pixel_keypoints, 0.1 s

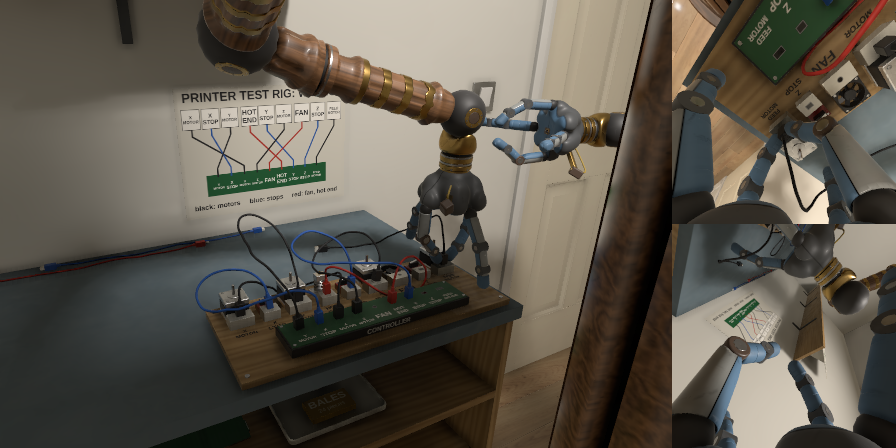R 365 -202 1052, -99 5 -14, 1 -93 -37, 24, tips 0 -21 178, 146 0 157, 0 22 179, -145 0 159. L 217 61 966, -2 91 41, -89 17 -43, 9, tips 0 15 178, 113 0 178, 0 -14 178, -111 0 178. Base. Camera 451, 1 -93 -37

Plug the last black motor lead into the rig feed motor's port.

R713360500662379502665345499t500500500i500500500m500500500r498500499 L613464502596549497614542505t500512499i495500501m500491502r506500501 B500500500
